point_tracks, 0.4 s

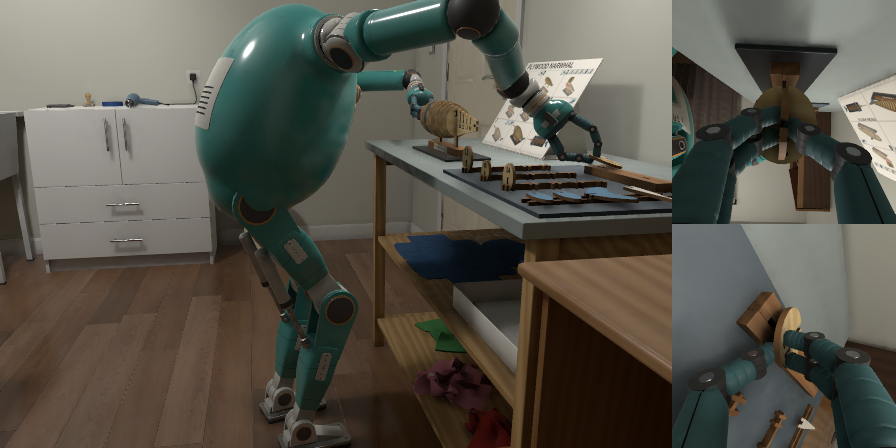R 558 -153 1260, 69 70 -16, 58 -67 -45, 3, tips 0 -13 145, 12 7 146, -12 7 145. L 298 -353 1866, 14 66 -74, 99 -5 14, 0, tips 0 8 145, 12 -9 146, -12 -9 146. Base. Camera 1017, -1 -97 -24
0: (549.7, 115.9, 1.278)
1: (587.0, 156.8, 1.265)
2: (595.2, 149.2, 1.255)
3: (0.000, -0.013, 0.145)
4: (0.012, 0.007, 0.146)
5: (-0.012, 0.007, 0.145)
10: (418.3, 95.1, 1.955)
11: (430.4, 113.5, 1.868)
12: (424.4, 113.6, 1.865)
13: (0.000, 0.008, 0.145)
14: (0.012, -0.009, 0.146)
15: (-0.012, -0.009, 0.146)
base: (0.000, 0.000, 0.000)

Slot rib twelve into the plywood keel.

0: (553.3, 108.5, 1.272)
1: (591.4, 149.1, 1.257)
2: (598.6, 142.4, 1.248)
3: (0.000, -0.005, 0.142)
4: (0.012, 0.002, 0.144)
5: (-0.012, 0.002, 0.143)
10: (418.3, 95.0, 1.955)
11: (430.4, 113.4, 1.868)
12: (424.4, 113.6, 1.865)
13: (0.000, -0.010, 0.136)
14: (0.012, 0.008, 0.137)
15: (-0.012, 0.009, 0.137)
